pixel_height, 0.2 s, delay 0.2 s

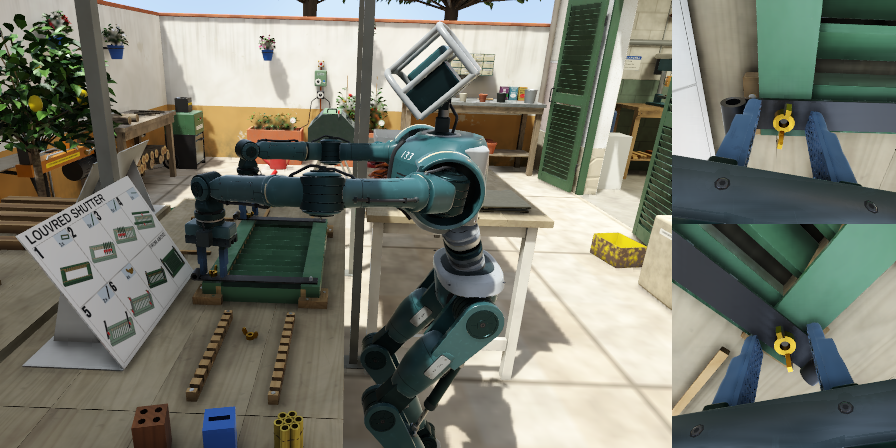R -270 502 1480, 0 100 0, -62 0 -79, 41. L -281 501 1043, 0 100 -1, 98 0 -21, 40. Base. Camera 569, 1 34 94, 100 -3 0

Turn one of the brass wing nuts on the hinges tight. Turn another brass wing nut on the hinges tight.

R249209076500500500500 L213266077500500500501 B500500500
